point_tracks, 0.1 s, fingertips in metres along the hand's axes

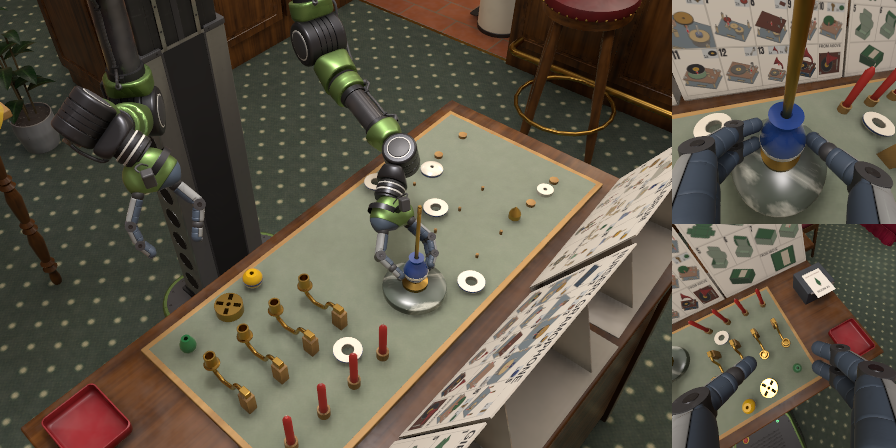R -266 27 1108, 25 94 21, -92 30 -24, 60, tips 0 -39 145, 12 38 147, -12 38 147. L 154 86 1342, 37 91 -18, -91 32 -26, 47, tips 0 32 145, 12 -31 146, -12 -32 147. Base. Camera 1112, -4 -69 -72
0: (149.3, 168.8, 1.082)
1: (195.6, 232.1, 1.117)
2: (147.7, 246.9, 1.098)
3 thumb: (0.000, -0.039, 0.145)
4 index: (0.012, 0.038, 0.147)
5 middle: (-0.012, 0.038, 0.147)
10: (389.3, 211.4, 1.364)
11: (397.8, 272.2, 1.334)
12: (427.6, 260.8, 1.351)
13 thumb: (0.000, 0.032, 0.145)
14 index: (0.012, -0.031, 0.146)
15 middle: (-0.012, -0.032, 0.147)
base: (0.000, 0.000, 0.000)

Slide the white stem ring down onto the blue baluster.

0: (149.3, 168.7, 1.082)
1: (195.6, 232.1, 1.117)
2: (147.7, 246.9, 1.098)
10: (387.5, 208.2, 1.366)
11: (393.9, 269.7, 1.334)
12: (427.8, 256.7, 1.354)
13 thumb: (0.000, 0.037, 0.145)
14 index: (0.012, -0.036, 0.146)
15 middle: (-0.012, -0.037, 0.147)
